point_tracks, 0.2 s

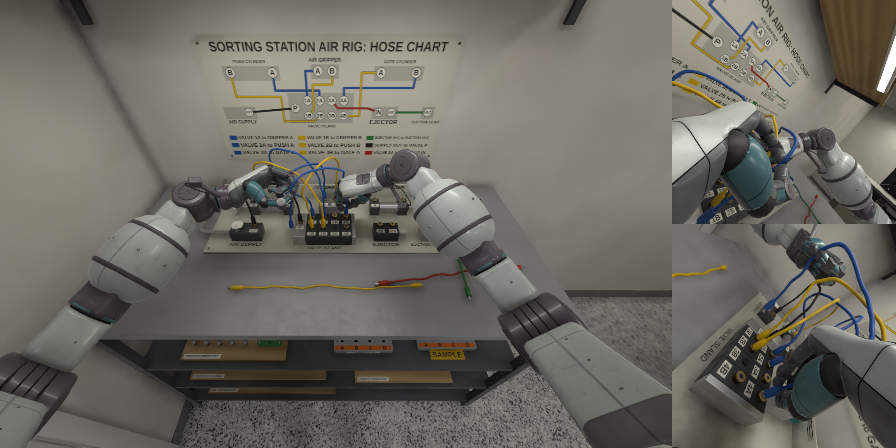R 37 -63 865, -18 37 91, -98 -16 -12, 0, tips 20 49 152, 34 72 155, 9 59 152. L -103 -74 683, 92 38 -9, -37 79 -50, 0, tips 24 -45 133, 28 -66 135, 9 -56 78. Base. Head 0 45. Camera 666, 0 -71 -71
0: (355.3, 184.9, 0.756)
1: (349.2, 204.0, 0.866)
2: (343.3, 203.0, 0.864)
3: (0.020, 0.049, 0.152)
4: (0.034, 0.072, 0.155)
5: (0.009, 0.059, 0.152)
10: (253.0, 177.5, 0.694)
11: (293.1, 197.2, 0.679)
12: (296.5, 191.5, 0.688)
13: (0.024, -0.045, 0.133)
14: (0.028, -0.066, 0.135)
15: (0.009, -0.056, 0.078)
base: (0.000, 0.000, 0.000)
head: (-0.001, 0.785)

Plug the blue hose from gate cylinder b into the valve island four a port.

0: (355.3, 185.1, 0.758)
1: (349.1, 204.5, 0.868)
2: (343.2, 203.4, 0.865)
3: (0.025, 0.079, 0.139)
4: (0.031, 0.053, 0.148)
5: (0.007, 0.048, 0.146)
10: (253.0, 177.5, 0.694)
11: (293.1, 197.2, 0.679)
12: (296.5, 191.5, 0.689)
13: (0.028, -0.068, 0.120)
14: (0.033, -0.044, 0.121)
15: (0.009, -0.056, 0.079)
